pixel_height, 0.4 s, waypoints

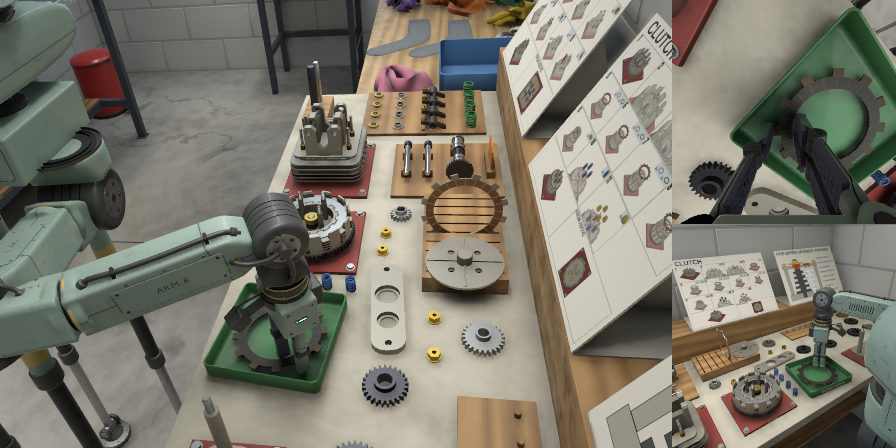R -119 660 549, -4 100 6, -50 -7 87, 27. Base. Camera 691, -6 61 79, 100 9 0

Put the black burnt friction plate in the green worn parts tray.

R296355024500500500507 B500500500
